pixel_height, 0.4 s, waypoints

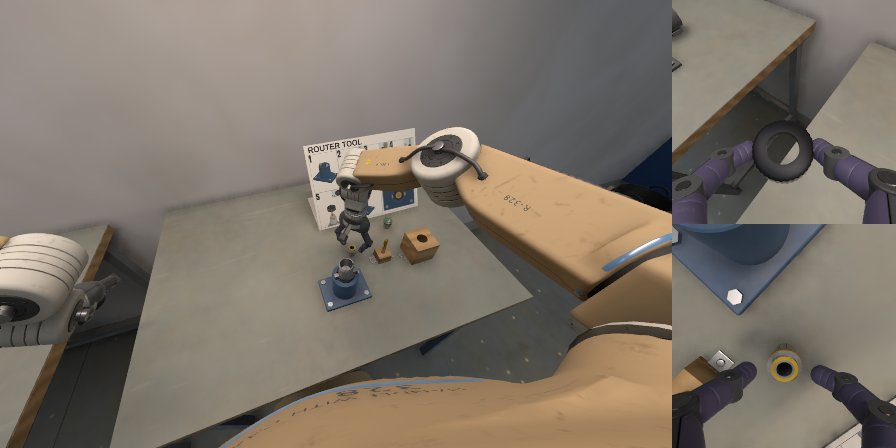R 54 589 434, 0 100 -1, -88 1 47, 45, tips 0 -31 146, 0 30 146. L -504 444 187, -60 71 38, 54 0 84, 42, tips 0 29 145, 0 -30 146. Base. Head -17 48. Camera 644, 0 75 67, 100 0 0

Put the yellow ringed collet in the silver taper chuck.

R351247040501500501499t500501499i500500500 L086299201500500500485t500468487i500548474
